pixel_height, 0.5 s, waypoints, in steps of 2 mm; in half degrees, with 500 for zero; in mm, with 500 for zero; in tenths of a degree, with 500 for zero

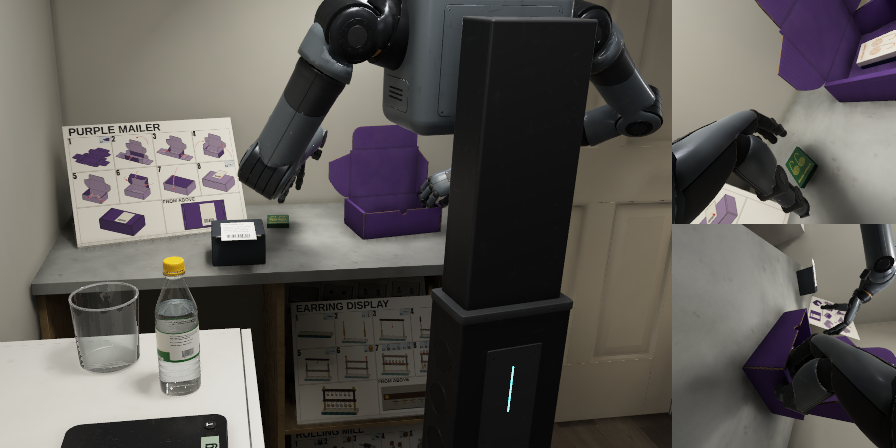R 272 548 1747, -21 79 58, -94 0 -33, 4, tips 18 39 122, 25 58 123, 6 60 122, -14 59 122. L -110 497 1700, -20 97 12, -23 7 -97, 92, tips 16 8 123, 28 -100 125, 6 -101 125, -17 -101 121. Base. Camera 1457, 1 33 95, 100 -2 0

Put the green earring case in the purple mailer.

R434207453500500500496t505524489i499483492m500494497r500500501 L276194466499465499499t500499500i500501500m500500500r500500500 B500500500
